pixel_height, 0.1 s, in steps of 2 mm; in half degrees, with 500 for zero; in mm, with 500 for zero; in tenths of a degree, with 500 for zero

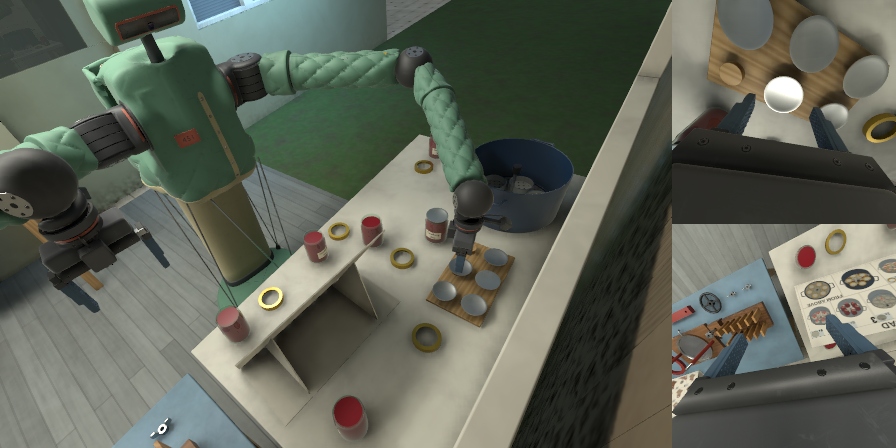R -410 417 338, 0 100 0, 75 0 66, 110. L 241 764 603, 0 100 0, -42 0 -91, 76. Base. Camera 1621, -10 70 71, 99 14 0

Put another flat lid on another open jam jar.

R128280602500500500500 L461259419500500499500 B500500500
